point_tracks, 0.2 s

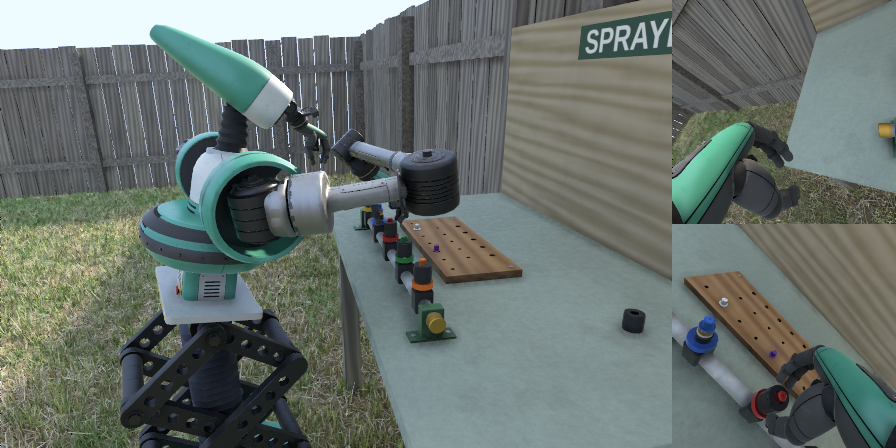R 134 -15 1160, 6 95 31, 94 -16 30, 40, tips 15 19 125, 24 74 126, 7 74 126, -10 41 64, -22 39 58. L -61 -218 1567, 5 95 30, -68 25 -69, 30, tips 15 -24 124, 24 -69 126, 6 -69 126, -10 -40 66, -22 -39 60. Base. Camera 485, -5 -95 -31
0: (386.6, 170.4, 1.124)
1: (377.2, 219.0, 1.151)
2: (398.8, 215.3, 1.169)
3: (0.015, 0.019, 0.125)
4: (0.024, 0.074, 0.126)
5: (0.007, 0.074, 0.126)
6: (-0.010, 0.041, 0.064)
7: (-0.022, 0.039, 0.058)
10: (314.9, 123.5, 1.531)
11: (311.9, 160.4, 1.550)
12: (322.2, 158.1, 1.584)
13: (0.015, -0.024, 0.124)
14: (0.024, -0.069, 0.126)
15: (0.006, -0.069, 0.126)
16: (-0.010, -0.040, 0.066)
17: (-0.022, -0.039, 0.060)
base: (0.000, 0.000, 0.000)

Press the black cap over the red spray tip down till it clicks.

0: (386.8, 167.8, 1.121)
1: (377.0, 216.5, 1.149)
2: (398.5, 213.0, 1.167)
3: (0.015, 0.020, 0.125)
6: (-0.010, 0.041, 0.066)
7: (-0.021, 0.039, 0.059)
13: (0.015, -0.025, 0.124)
17: (-0.021, -0.039, 0.060)
